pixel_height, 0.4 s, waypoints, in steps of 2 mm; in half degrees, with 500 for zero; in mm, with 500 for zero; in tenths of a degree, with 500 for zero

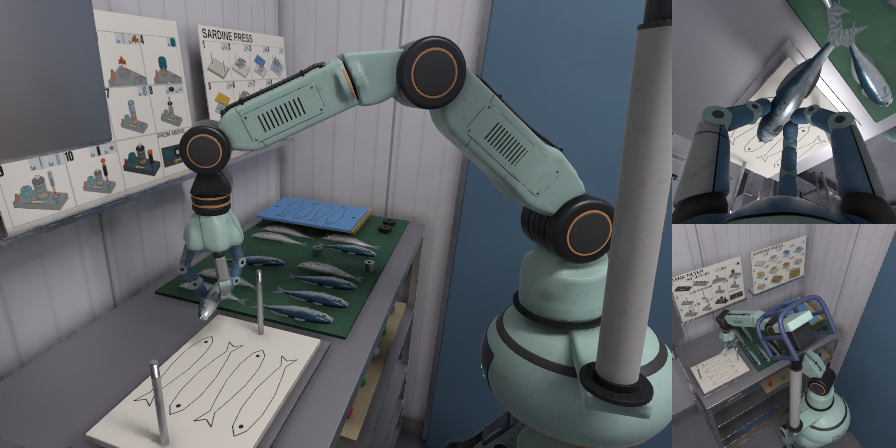R -191 379 644, 0 100 0, 100 0 -8, 20, tips 0 -25 146, 9 12 142, -6 13 141. Base. Camera 1381, 1 36 93, 100 -4 0

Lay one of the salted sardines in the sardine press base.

R202339490500508500485t500515494i498492497m501490497
